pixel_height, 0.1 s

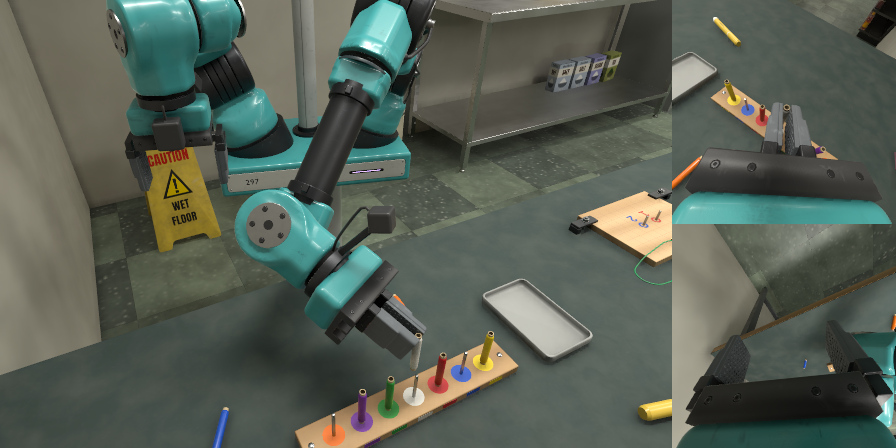R -213 302 548, 0 100 0, 98 0 17, 94. L 71 383 326, 76 40 -52, -56 -1 -83, 8. Camera 485, -1 58 82, 100 1 0

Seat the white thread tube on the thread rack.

R184173183 L409341098500500500492
